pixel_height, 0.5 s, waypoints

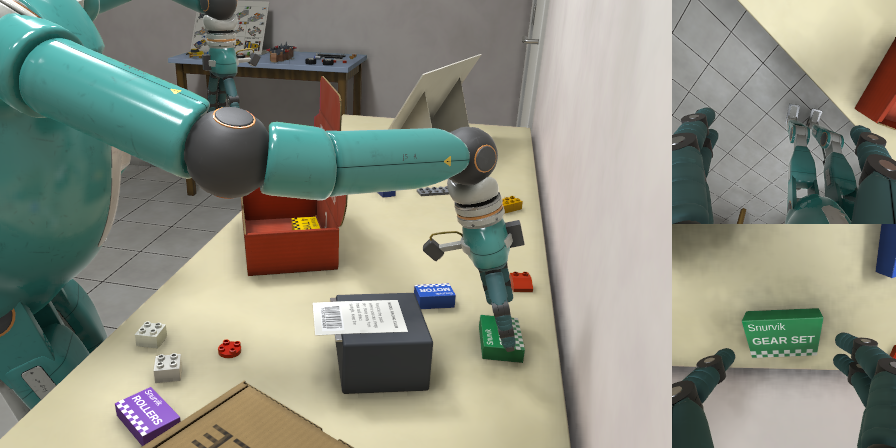R 234 450 723, 29 96 -4, 14 0 99, 98, tips 0 -58 146, 12 57 147, -12 58 147. L -235 322 1315, 0 100 0, 45 -1 -90, 126, tips 0 75 145, 12 -74 147, -12 -74 147. Base. Camera 498, 0 40 92, 100 -1 0

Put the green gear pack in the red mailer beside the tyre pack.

R500330022500500500502t500499500i500501500m500500499 L225115176t500500500i500501500m500500500 B500500500
